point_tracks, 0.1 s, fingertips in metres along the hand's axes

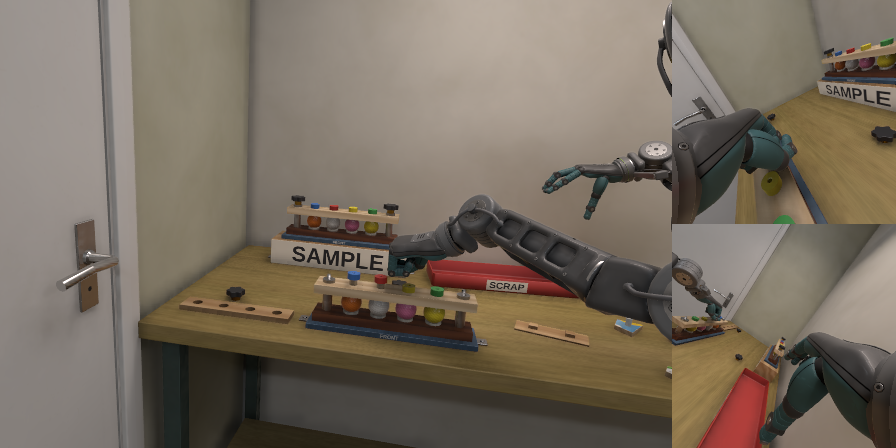R 587 -55 1166, -55 80 24, -83 -56 -1, 96, tips 15 -12 123, 21 106 124, 4 106 125, -13 107 122. L 128 115 928, -21 84 50, 90 36 -23, 0, tips 35 -65 102, 20 -42 63, 5 -40 64, -10 -38 59. Base. Camera 1263, 6 -97 -22
0: (600.0, 161.4, 1.137)
1: (586.6, 214.0, 1.166)
2: (548.7, 188.3, 1.165)
3 thumb: (0.015, -0.012, 0.123)
4 index: (0.021, 0.106, 0.124)
5 middle: (0.004, 0.106, 0.125)
6 ring: (-0.013, 0.107, 0.122)
10: (416.4, 230.5, 0.868)
11: (403.2, 282.1, 0.926)
12: (393.9, 278.2, 0.930)
13 thumb: (0.035, -0.065, 0.102)
14 index: (0.020, -0.042, 0.063)
15 middle: (0.005, -0.040, 0.064)
16 ring: (-0.010, -0.038, 0.059)
base: (0.000, 0.000, 0.000)

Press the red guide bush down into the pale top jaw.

0: (599.9, 161.6, 1.138)
1: (586.5, 214.2, 1.166)
2: (548.6, 188.4, 1.166)
10: (405.3, 231.7, 0.872)
11: (392.7, 283.1, 0.930)
12: (383.5, 279.3, 0.934)
13 thumb: (0.034, -0.065, 0.102)
14 index: (0.021, -0.042, 0.063)
15 middle: (0.006, -0.039, 0.064)
